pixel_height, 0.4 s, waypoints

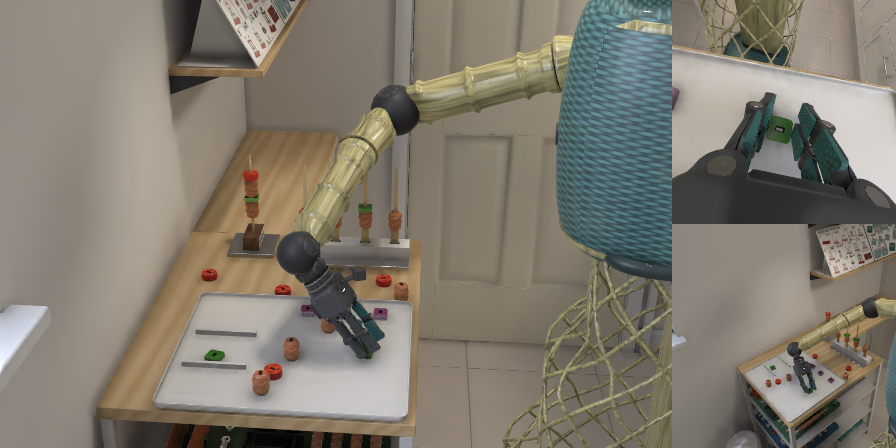R 60 1012 1575, 60 79 -15, -24 -1 -97, 33. Base. Camera 1049, 0 43 90, 100 0 0

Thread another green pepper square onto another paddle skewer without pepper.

R362315078500510500490
